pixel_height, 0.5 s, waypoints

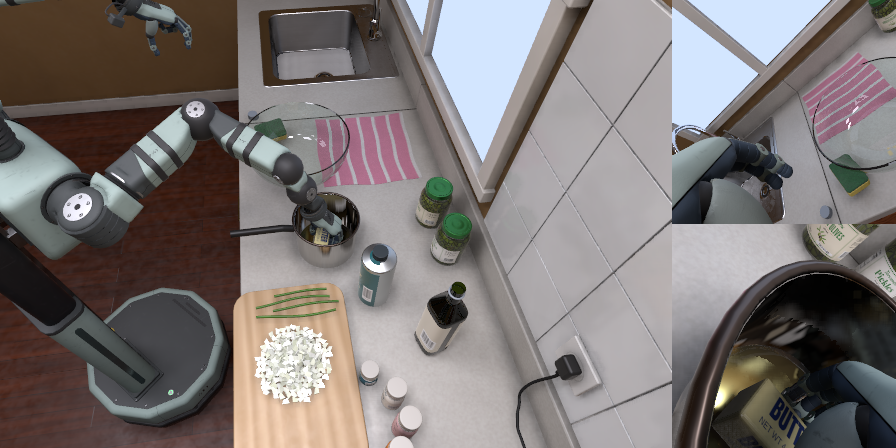R -26 932 631, -28 96 4, 95 29 -11, 35, tips 13 15 105, 18 62 105, 3 62 105, -11 62 102. L -385 578 928, 0 100 0, -88 0 -47, 60, tips 13 -3 104, 20 -76 106, 5 -76 106, -8 -34 55. Camera 965, 1 81 58, 100 -1 0

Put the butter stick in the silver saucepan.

R322234034500500500518t499492500i500510500m500510500r500509500 L171046387500500500499t500500500i500499500m500500500r500500500
